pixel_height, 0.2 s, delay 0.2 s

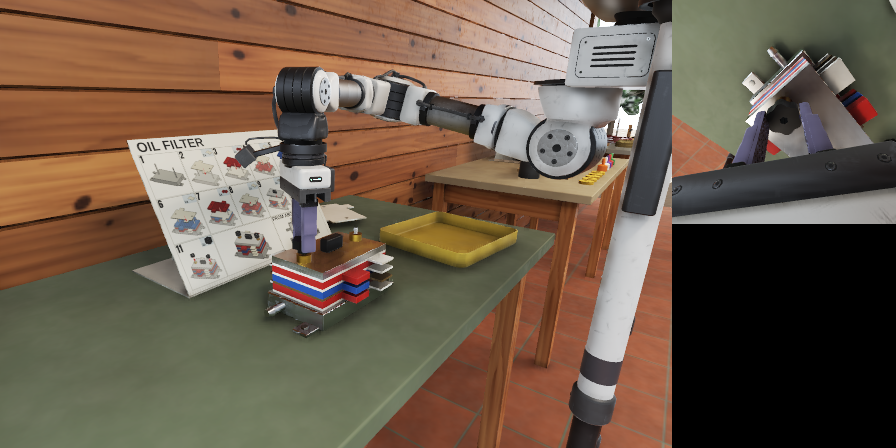R -47 217 632, 0 100 0, -37 0 93, 36. Base. Camera 346, 0 29 96, 100 -2 0

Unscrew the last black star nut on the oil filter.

R302239129500391501489 B500500500
